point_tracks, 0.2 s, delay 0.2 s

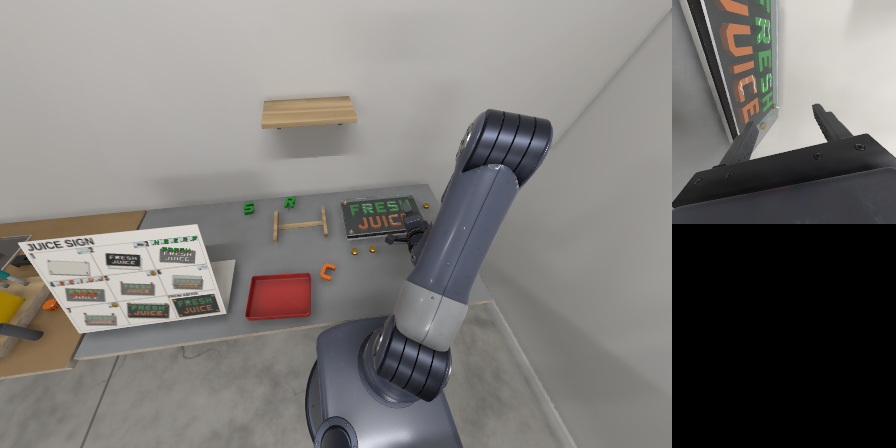R 254 -28 794, 4 -52 85, -36 -81 -47, 80. Base. Head -8 52. Camera 749, 0 -61 -79
0: (415.6, 234.2, 0.691)
1: (409.6, 226.5, 0.818)
2: (403.5, 203.2, 0.771)
base: (0.000, 0.000, 0.000)
head: (-0.139, 0.909)

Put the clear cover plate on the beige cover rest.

0: (408.7, 242.9, 0.698)
1: (397.7, 227.1, 0.819)
2: (397.8, 206.4, 0.750)
head: (-0.138, 0.909)
